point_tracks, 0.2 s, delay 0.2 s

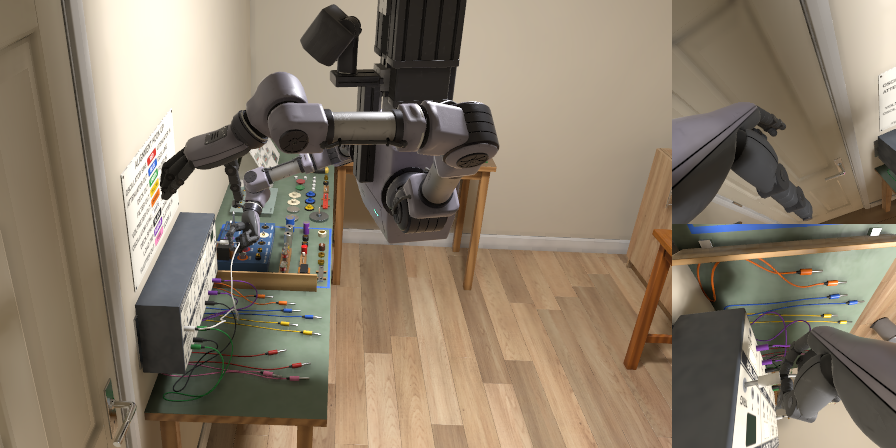R -346 67 2130, -57 42 -70, 39 89 22, 0, tips 14 40 106, 21 52 109, 5 44 65, -12 41 57, -27 38 53. L -227 -59 1131, -21 79 57, 98 14 17, 96, tips 15 12 123, 26 -105 124, 5 -106 125, -16 -106 122, -40 -102 103. Base. Camera 2103, 4 -88 -47
0: (252.6, 227.9, 2.214)
1: (226.7, 241.1, 2.128)
2: (229.3, 246.5, 2.132)
3: (0.014, 0.040, 0.106)
4: (0.021, 0.052, 0.109)
5: (0.005, 0.044, 0.065)
6: (-0.012, 0.041, 0.057)
7: (-0.027, 0.038, 0.053)
10: (209.9, 127.5, 1.062)
11: (236.8, 193.5, 1.140)
12: (168.5, 183.6, 1.121)
13: (0.015, 0.012, 0.123)
14: (0.026, -0.105, 0.124)
15: (0.005, -0.106, 0.125)
16: (-0.016, -0.106, 0.122)
17: (-0.040, -0.102, 0.103)
base: (0.000, 0.000, 0.000)

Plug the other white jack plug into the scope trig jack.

0: (252.3, 227.5, 2.214)
1: (226.5, 240.7, 2.128)
2: (229.1, 246.2, 2.132)
3: (0.017, 0.044, 0.105)
4: (0.021, 0.047, 0.106)
6: (-0.012, 0.042, 0.058)
10: (209.6, 127.3, 1.061)
11: (236.4, 193.3, 1.140)
12: (168.1, 183.4, 1.121)
